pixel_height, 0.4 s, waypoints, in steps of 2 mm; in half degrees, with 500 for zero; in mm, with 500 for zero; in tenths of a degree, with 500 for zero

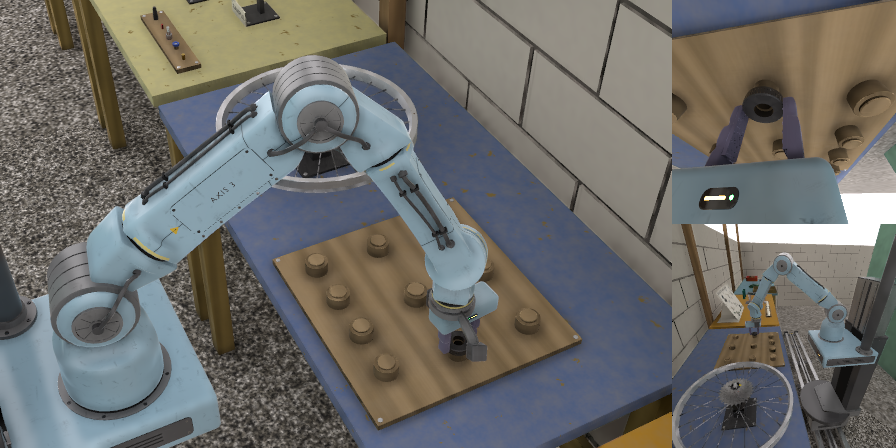R 168 1099 924, 1 100 1, -86 1 -52, 41. Base. Camera 1949, 0 67 74, 100 1 0

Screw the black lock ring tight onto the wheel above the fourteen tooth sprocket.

R445337430500500501490 B500500500
